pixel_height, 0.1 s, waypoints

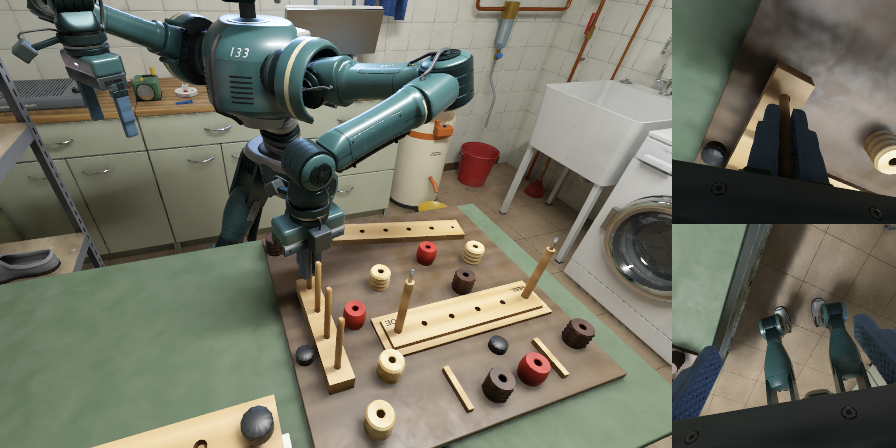R -413 276 649, 0 100 0, -81 0 58, 110. L -29 451 447, 0 100 0, 84 0 55, 9. Base. Camera 544, 3 61 79, 100 -4 0

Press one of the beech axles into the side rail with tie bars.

L308266099500501501497 B500500500
